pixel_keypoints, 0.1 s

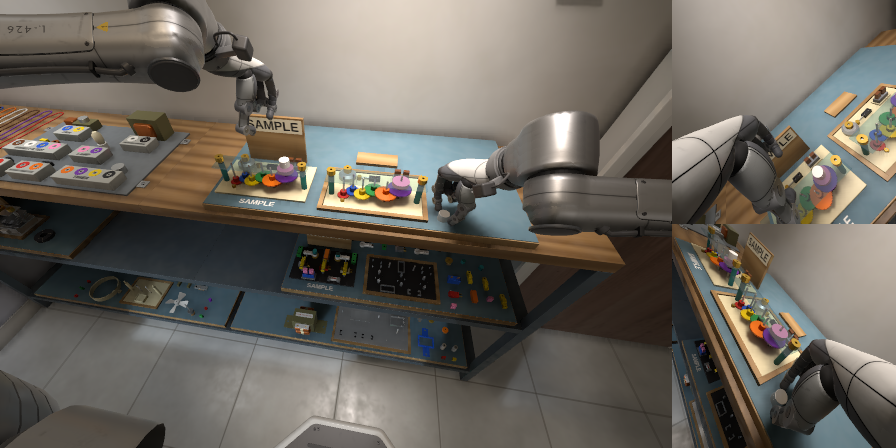R 222 -24 558, 0 68 74, -35 -69 64, 14, tips 15 29 134, 16 72 135, 7 47 80, -11 44 71. L -143 -192 533, 0 68 73, -34 69 -64, 30, tips 14 -18 123, 16 -83 125, 7 -47 80, -11 -43 71. Base. Camera 1296, 0 -68 -74

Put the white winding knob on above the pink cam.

R627410506612489509603476502t501502500i500497500m500500500r500500500 L411247500418361496433342503t500500500i500500500m500500500r500499500 B500500500
